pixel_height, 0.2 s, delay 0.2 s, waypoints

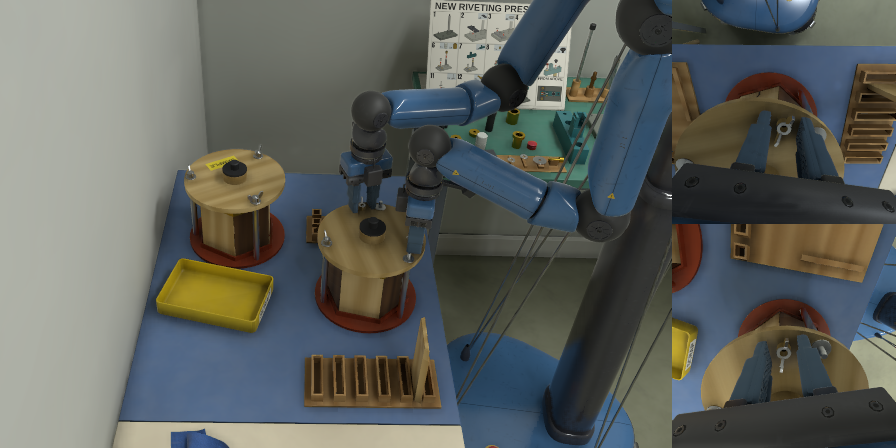R 105 963 1213, 0 100 1, 93 0 36, 30. L 206 963 1100, 0 100 -1, -15 0 -99, 30. Base. Camera 1149, 3 64 76, 100 -5 0

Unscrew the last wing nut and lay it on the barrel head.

R362199195500522500500 L415235202500499500500 B499500500
